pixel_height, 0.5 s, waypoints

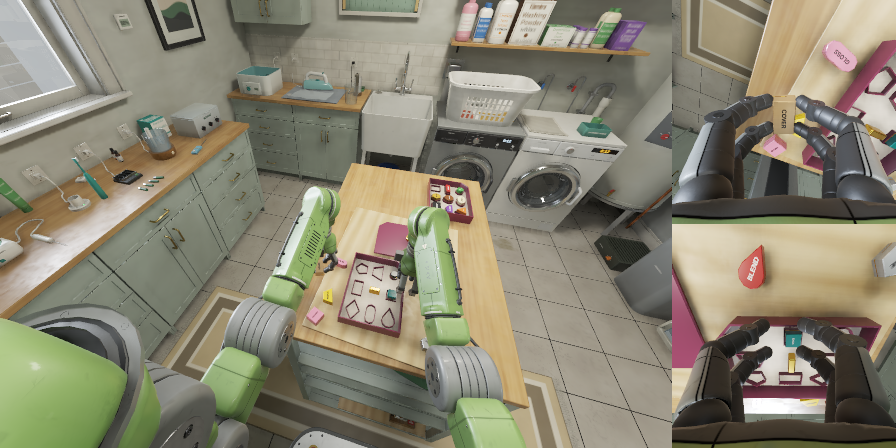R 216 659 421, -1 100 0, -23 0 -97, 30, tips 18 -23 147, 18 23 147, -18 22 146, -18 -23 146. L -49 644 475, -6 100 1, 99 6 11, 22, tips 18 19 146, 18 -19 146, -18 -19 146, -18 19 146. Base. Head 15 45. Camera 747, 0 70 72, 100 -1 0

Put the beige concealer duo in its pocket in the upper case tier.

R450280083500490498501t500500500m500499500r500500500 L359274096500542525485t500497499i500506498m500506499r500494498 B500500500
